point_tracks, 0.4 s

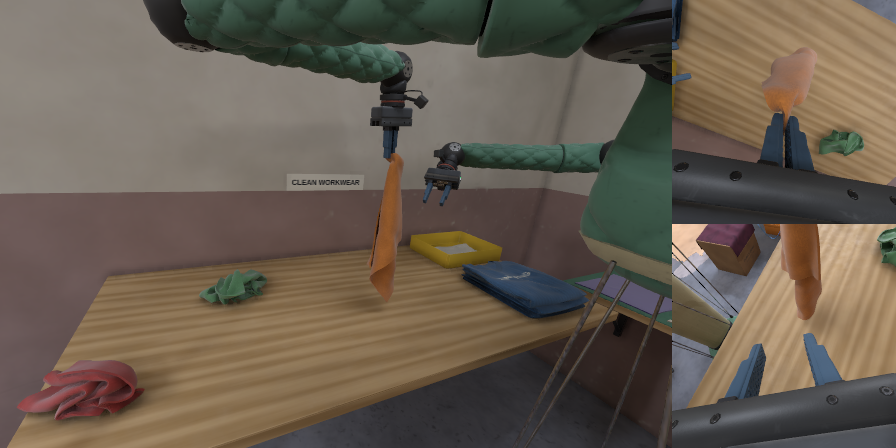R 325 -79 1000, -44 82 -37, -83 -22 52, 45. L 148 -196 836, -1 94 33, -83 17 -52, 5. Base. Camera 531, 7 -96 -28
0: (443.7, 172.3, 1.045)
1: (442.5, 201.1, 0.983)
2: (423.1, 197.7, 1.017)
10: (391.5, 106.6, 0.797)
11: (384.9, 153.0, 0.829)
12: (391.5, 152.6, 0.842)
base: (0.000, 0.000, 0.000)

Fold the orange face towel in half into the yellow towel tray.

0: (437.1, 170.7, 1.033)
1: (437.7, 200.1, 0.971)
2: (417.8, 197.0, 1.000)
10: (393.2, 106.9, 0.797)
11: (387.2, 153.3, 0.830)
12: (394.2, 153.0, 0.839)
